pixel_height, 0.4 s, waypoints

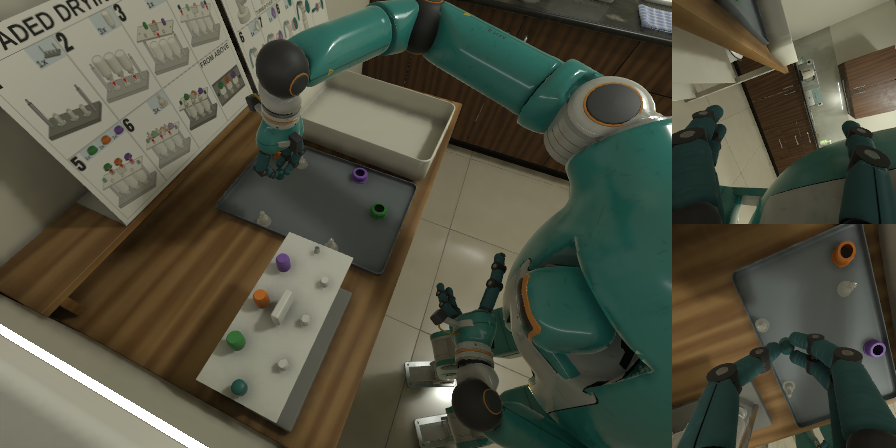R -96 476 458, -14 98 15, 68 -1 74, 8, tips 0 -12 145, 12 14 146, -12 14 146. L 292 585 281, 23 12 97, 40 -92 2, 126, tips 0 75 145, 12 -74 147, -12 -74 147. Base. Camera 630, 3 82 57, 100 -4 0

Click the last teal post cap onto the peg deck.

R302206210501445498492t500506498i500496498m500496499 L469276045
